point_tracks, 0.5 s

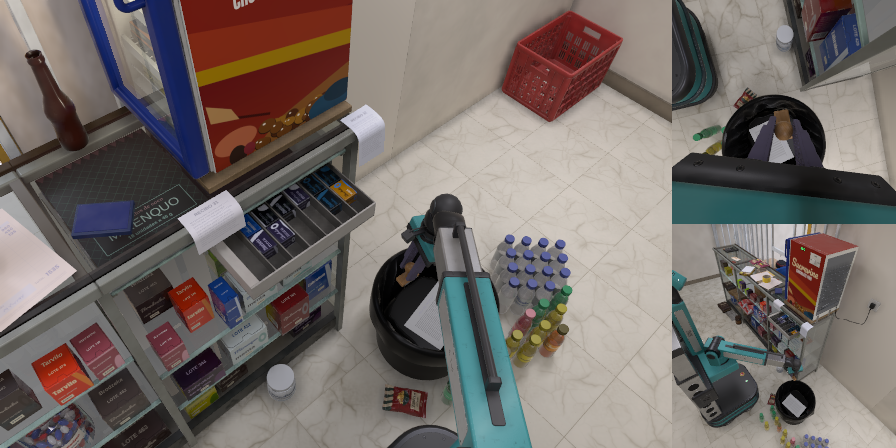R 197 127 1524, -24 61 76, -33 -78 52, 30. Camera 1786, 3 -60 -80
0: (423.0, 244.1, 1.433)
1: (411.0, 277.2, 1.511)
2: (403.7, 262.0, 1.537)

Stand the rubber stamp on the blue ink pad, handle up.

0: (423.5, 240.7, 1.397)
1: (410.0, 273.1, 1.477)
2: (404.2, 260.6, 1.498)
